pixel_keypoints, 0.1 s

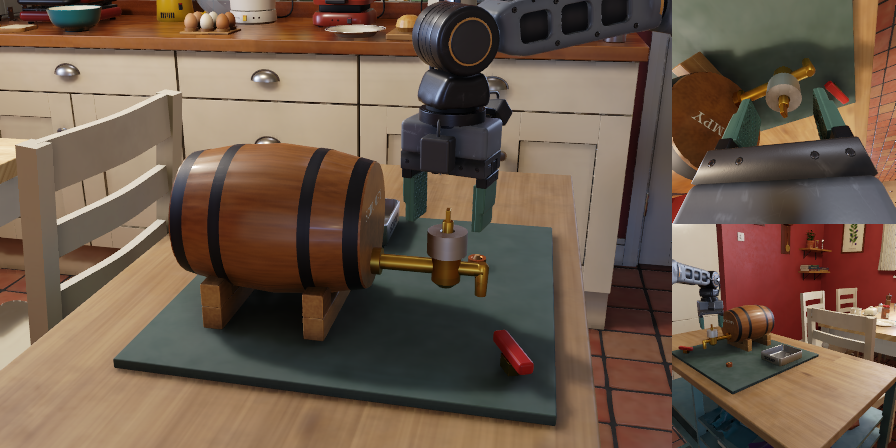R 124 -13 852, 1 94 35, 87 16 -46, 66. Camera 438, -1 -93 -36

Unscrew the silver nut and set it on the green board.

R614330502579481500642496505
